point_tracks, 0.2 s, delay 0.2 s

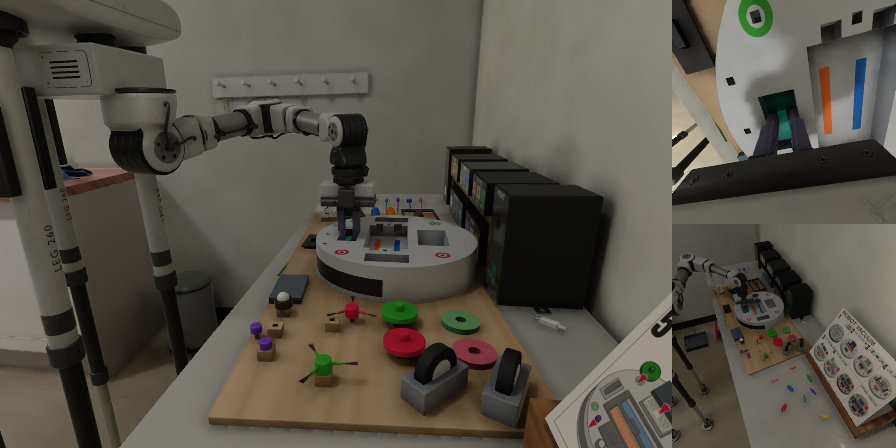R 29 29 813, 2 96 29, 98 3 -17, 17. Base. Camera 339, -2 -96 -29
0: (347.4, 181.3, 0.779)
1: (339.9, 236.0, 0.817)
2: (356.7, 236.6, 0.810)
base: (0.000, 0.000, 0.000)

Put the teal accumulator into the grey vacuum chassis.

0: (347.6, 173.4, 0.775)
1: (337.7, 228.7, 0.814)
2: (359.2, 229.4, 0.805)
